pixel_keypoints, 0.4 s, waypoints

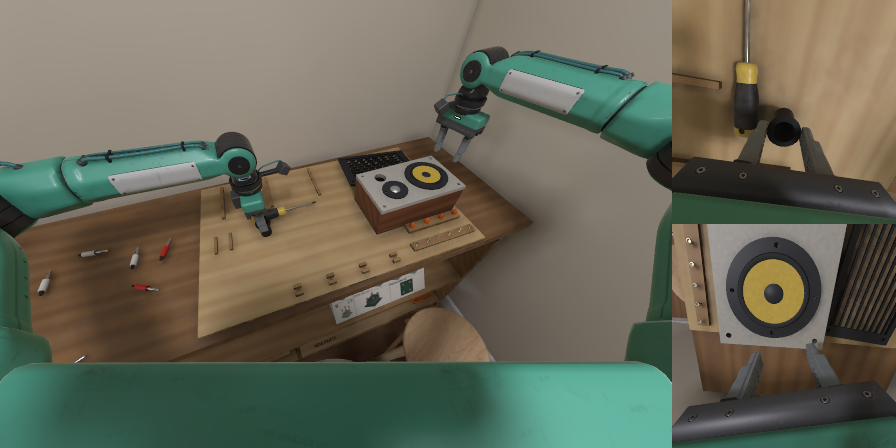R 325 -210 654, 0 64 77, -59 -62 52, 56. L -204 -9 618, 0 63 77, 34 73 -60, 42. Base. Head 0 50. Camera 539, 0 -63 -77

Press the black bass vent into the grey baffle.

R628328500 L411434469426496478423476470 B500500500
